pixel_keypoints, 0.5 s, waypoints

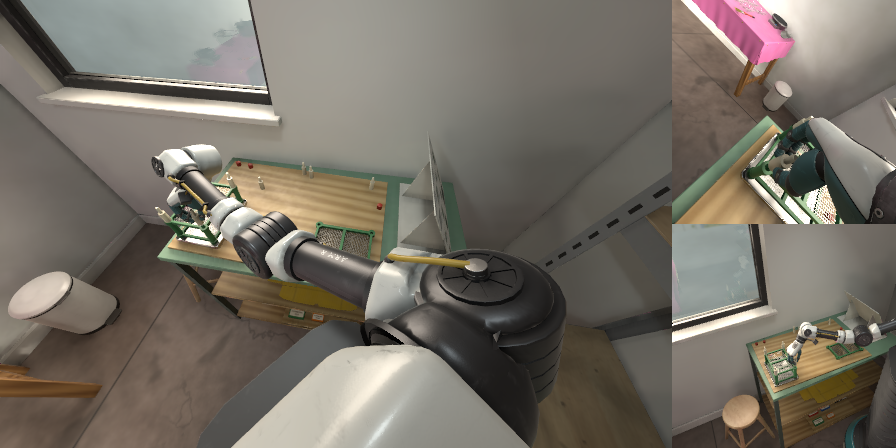R -432 -20 691, 0 62 79, -100 2 -2, 12, tips 14 31 124, 24 58 125, 6 58 125, -10 43 56, -22 42 51. Base. Head -40 52. Camera 705, 1 -62 -79

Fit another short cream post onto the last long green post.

R339447508364490506358490507t501514496i498493498m500492496r499499500l500500500 B499500500
